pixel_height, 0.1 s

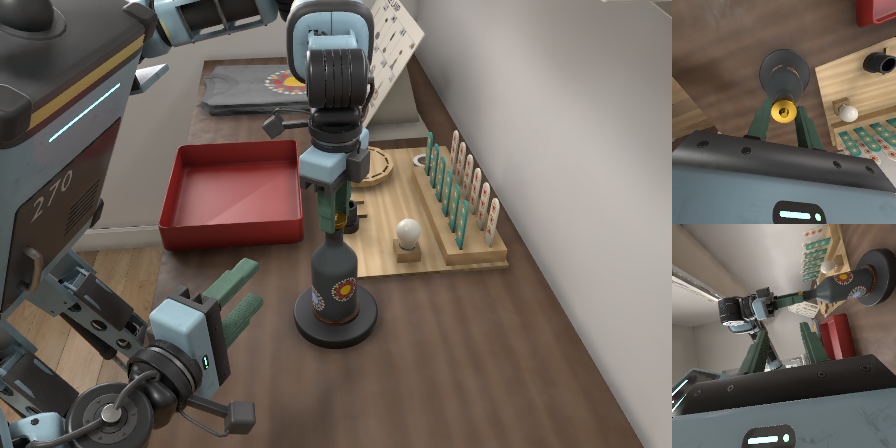R -101 441 461, 47 1 88, 0 100 -1, 44. L -5 484 653, -1 100 0, 47 1 88, 33. Base. Camera 695, 0 61 79, 100 1 0

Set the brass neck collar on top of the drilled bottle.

R247286254 L334217206500500500490
